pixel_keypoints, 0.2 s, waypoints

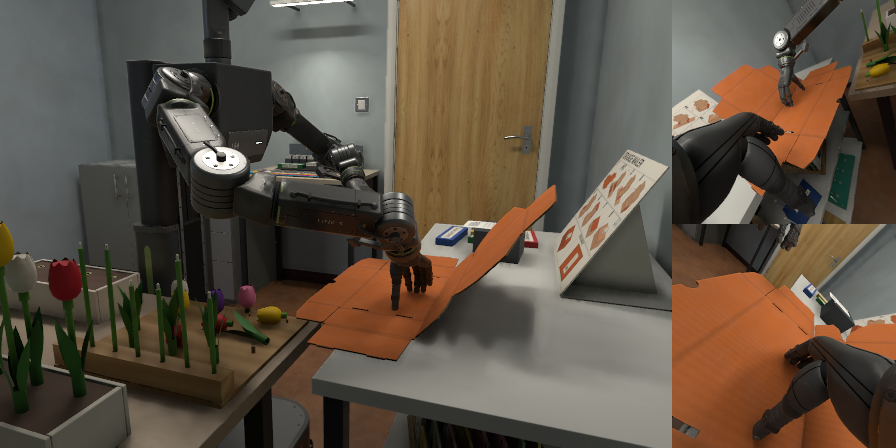R 131 139 944, 1 97 25, 45 -23 87, 81, tips 13 -11 103, 18 90 104, 3 89 105, -11 90 102, -24 88 86. L 57 -4 1231, -2 100 -2, -49 1 87, 81, tips 13 10 103, 18 -88 105, 4 -89 106, -10 -90 102, -23 -88 86. Base. Camera 413, 0 -97 -23

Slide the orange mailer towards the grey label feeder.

R571515516560618515577591514t500502500i500501500m500501500r500500500l500500500 L522425500t500500500i500499500m500500500r500500500l500500500 B500500500
